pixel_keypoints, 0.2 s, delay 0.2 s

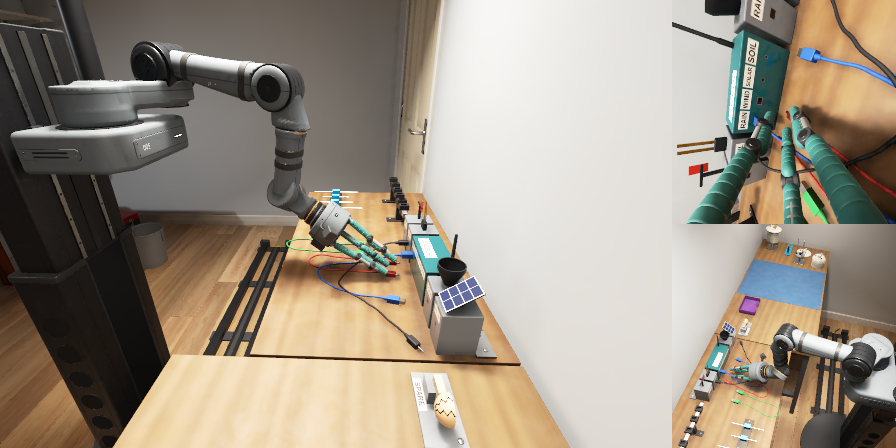R 122 96 786, 82 57 4, -47 71 -52, 28. Base. Camera 457, -1 -91 -42

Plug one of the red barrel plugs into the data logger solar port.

R509521507552550509543576504 B500500500
